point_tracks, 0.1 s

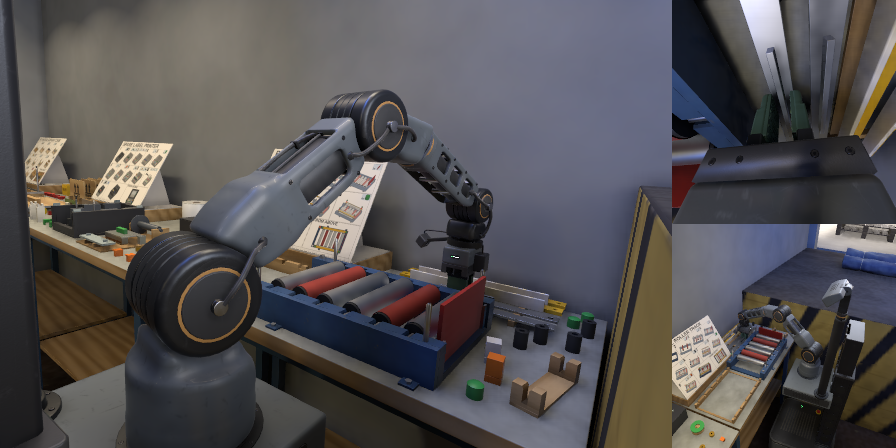R 257 145 820, -6 98 17, 60 -10 79, 18. Base. Camera 299, 6 -98 -17
0: (464.4, 236.1, 0.800)
1: (454.6, 294.4, 0.805)
2: (460.9, 290.1, 0.835)
base: (0.000, 0.000, 0.000)

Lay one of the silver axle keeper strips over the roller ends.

0: (464.3, 236.2, 0.800)
1: (456.1, 293.5, 0.812)
2: (459.4, 291.2, 0.828)
